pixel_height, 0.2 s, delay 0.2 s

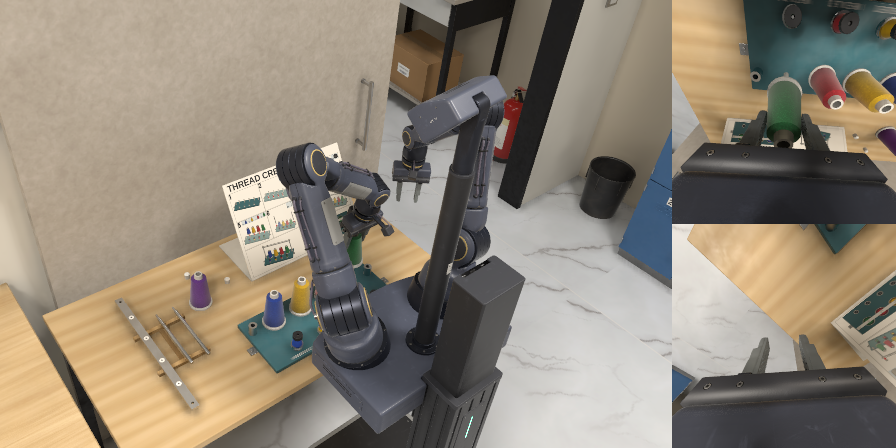R 303 1256 1643, 0 100 -1, -100 0 3, 43. L 132 1255 1427, -15 97 20, -79 0 -62, 48. Base. Camera 1436, 4 64 77, 100 -7 0

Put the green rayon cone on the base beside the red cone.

R406196180500500500500 L352242174500500500484 B500500500
